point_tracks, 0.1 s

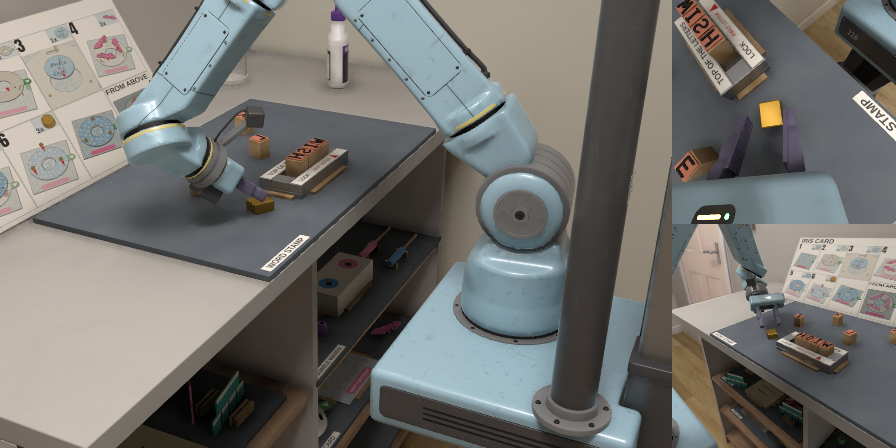R -115 -46 1288, 64 38 67, 56 36 -74, 37. Camera 573, 0 -90 -44
0: (193.8, 155.5, 1.207)
1: (245.8, 184.7, 1.309)
2: (265.6, 198.1, 1.267)

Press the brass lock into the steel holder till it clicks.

0: (194.3, 155.3, 1.208)
1: (246.2, 184.4, 1.310)
2: (265.9, 197.8, 1.268)
